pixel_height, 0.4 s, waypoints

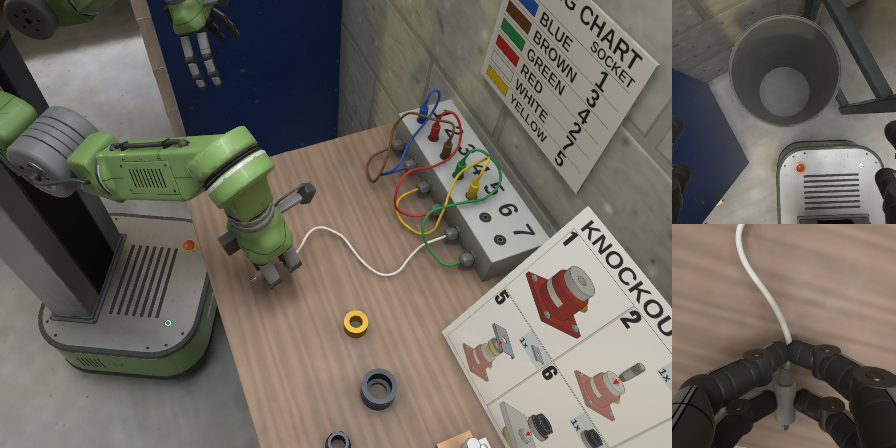R -78 727 416, 11 99 8, 59 0 -81, 0, tips 18 -3 148, 18 9 148, -18 13 146, -18 -12 146. L -228 769 930, 34 94 -4, -14 1 -99, 126, tips 18 74 147, 18 -74 147, -18 -74 147, -18 74 147. Camera 777, 2 83 56, 100 -2 0

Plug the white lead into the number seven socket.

R299249089515509477500t500527482i500461473m500465479r500534479 L218057007500499500500
